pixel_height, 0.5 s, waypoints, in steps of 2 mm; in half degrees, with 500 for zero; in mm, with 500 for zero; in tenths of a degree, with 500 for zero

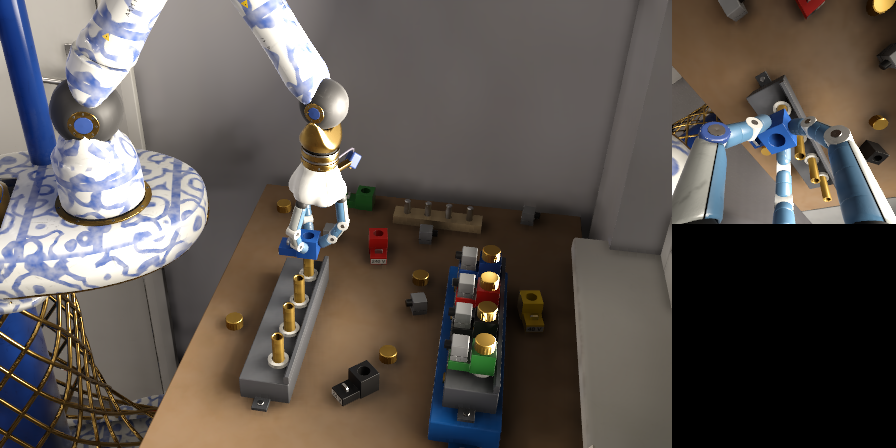R -38 818 1114, -8 100 2, 36 4 -93, 27, tips 0 -25 146, 12 7 145, -23 12 146. Base. Camera 1758, 0 58 82, 100 0 0

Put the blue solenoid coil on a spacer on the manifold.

R313242466500500500485t500515493i489493494m517485490 B500500500
